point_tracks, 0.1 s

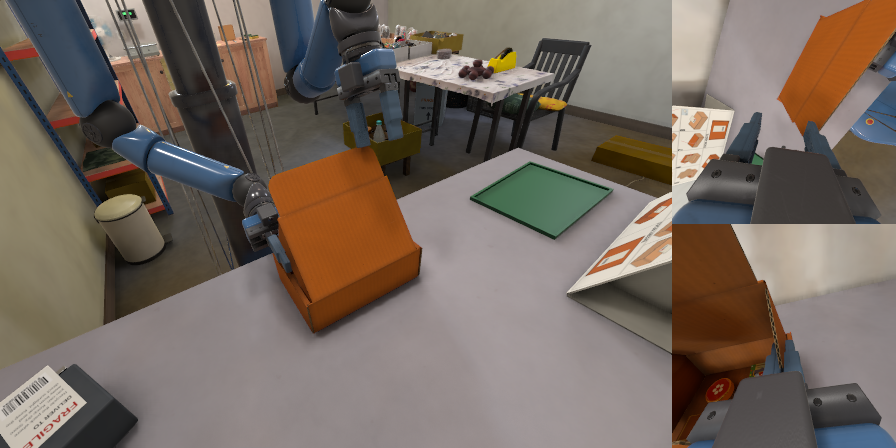R -81 66 565, 49 62 -61, -87 37 -32, 6. L 71 -149 539, 23 95 23, -66 -2 75, 62. Base. Camera 495, -9 -79 -61
0: (265.8, 218.8, 0.639)
1: (296.4, 257.3, 0.570)
2: (282.9, 263.3, 0.561)
10: (361.8, 60.3, 0.512)
11: (359.7, 139.5, 0.570)
12: (396.2, 130.3, 0.509)
base: (0.000, 0.000, 0.000)

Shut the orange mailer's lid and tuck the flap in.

0: (266.0, 219.0, 0.639)
1: (296.5, 257.5, 0.570)
2: (282.9, 263.6, 0.561)
10: (340.5, 66.4, 0.494)
11: (343.2, 145.9, 0.561)
12: (373.7, 140.9, 0.494)
